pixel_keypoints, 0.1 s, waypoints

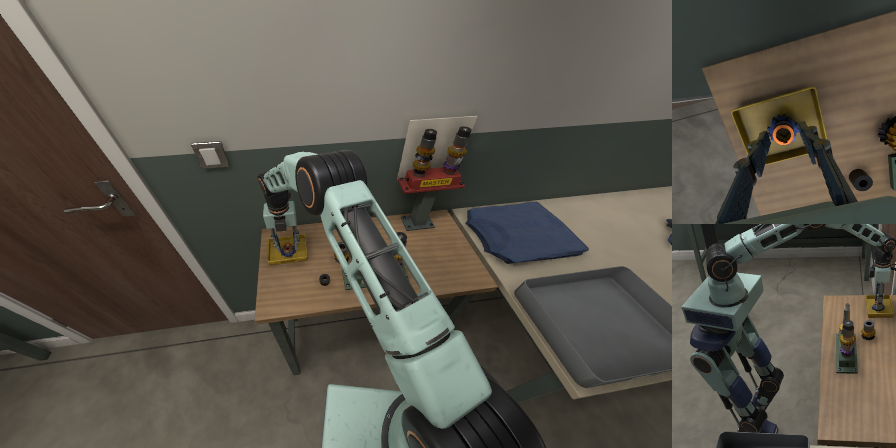R -176 76 903, 0 69 72, 99 -11 10, 51. Base. Camera 750, 0 -69 -72

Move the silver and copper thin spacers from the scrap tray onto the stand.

R445498507441533506460530507 B501500500
